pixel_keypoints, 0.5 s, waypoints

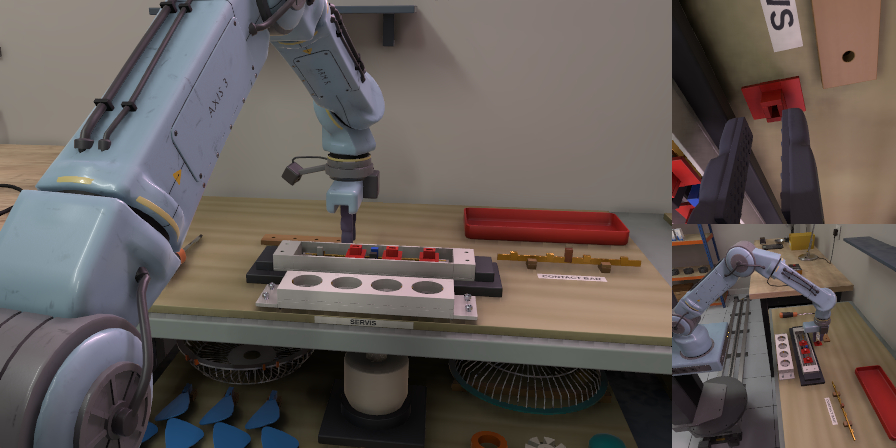R 20 14 965, 1 95 32, 16 -31 94, 20. Base. Camera 367, -1 -95 -32

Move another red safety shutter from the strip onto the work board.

R519377419517511421520498424
